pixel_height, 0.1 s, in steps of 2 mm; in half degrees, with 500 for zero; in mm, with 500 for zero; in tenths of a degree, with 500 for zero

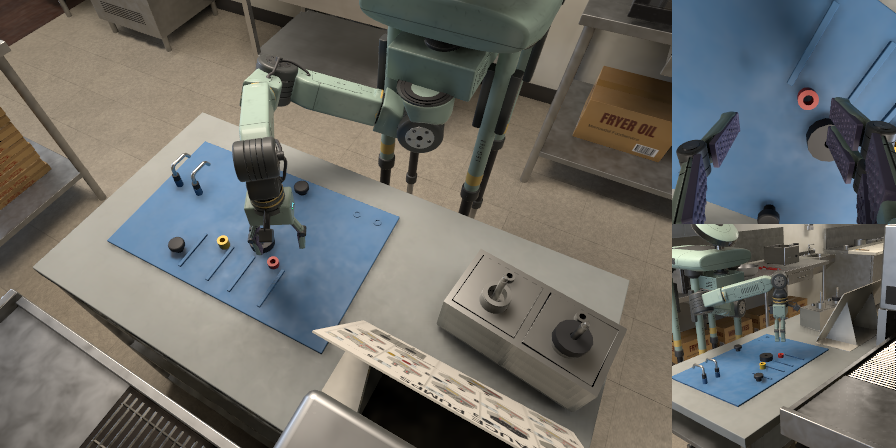R -156 773 519, 1 100 0, -100 1 0, 76. Base. Camera 1774, -4 81 59, 100 5 0

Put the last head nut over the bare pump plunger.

R265233492501490501500 B500500500
